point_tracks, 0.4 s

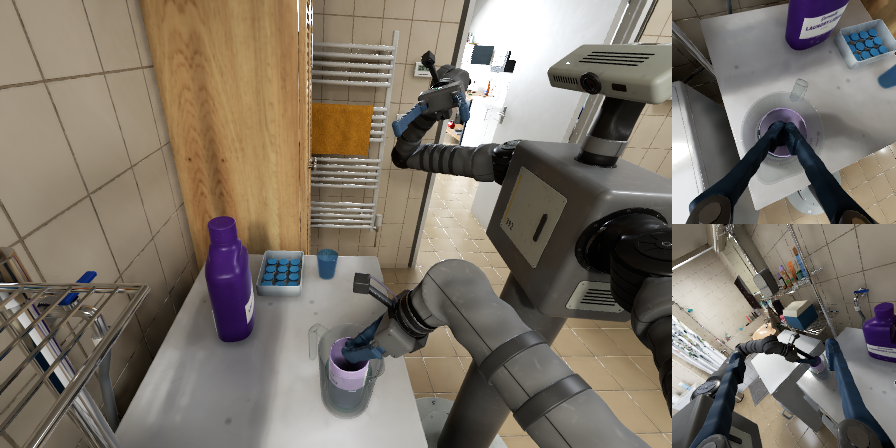R 192 -213 635, -42 61 -67, -83 5 56, 124. L 31 235 567, -51 59 63, 45 -43 78, 0. Camera 627, 5 -86 -50
0: (439.1, 100.2, 0.716)
1: (464.9, 111.1, 0.595)
2: (395.3, 127.7, 0.675)
10: (392.7, 325.5, 0.492)
11: (353.8, 346.0, 0.575)
12: (349.4, 354.2, 0.560)

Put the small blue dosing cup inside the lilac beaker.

0: (439.1, 100.2, 0.716)
1: (465.0, 111.1, 0.595)
2: (395.4, 127.7, 0.675)
10: (395.2, 277.1, 0.523)
11: (362.3, 307.0, 0.605)
12: (358.3, 313.8, 0.590)
